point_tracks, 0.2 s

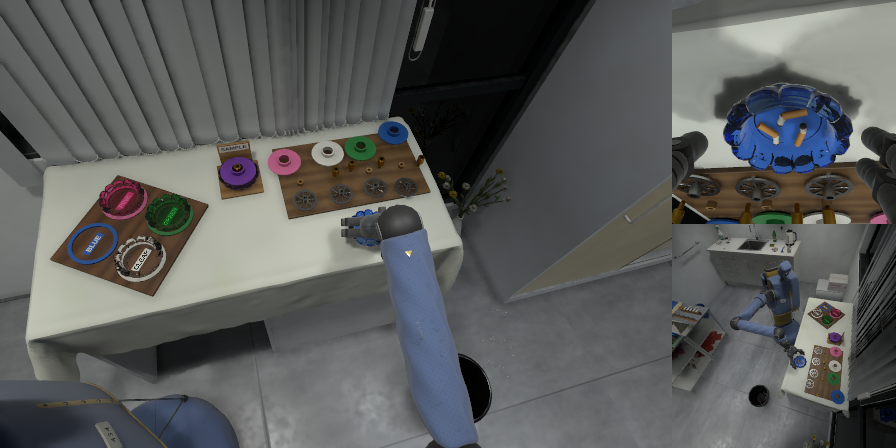R 105 9 1117, -9 2 100, -100 2 -10, 135, tips 0 -79 176, 15 78 178, -15 78 178. Base. Camera 1908, 7 -51 -86
0: (380.0, 225.6, 0.997)
1: (397.4, 225.4, 1.124)
2: (344.8, 226.7, 1.109)
3: (0.000, -0.079, 0.176)
4: (0.015, 0.078, 0.178)
5: (-0.015, 0.078, 0.178)
base: (0.000, 0.000, 0.000)

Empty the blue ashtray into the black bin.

0: (377.8, 226.6, 1.020)
1: (395.2, 226.2, 1.147)
2: (343.3, 227.5, 1.132)
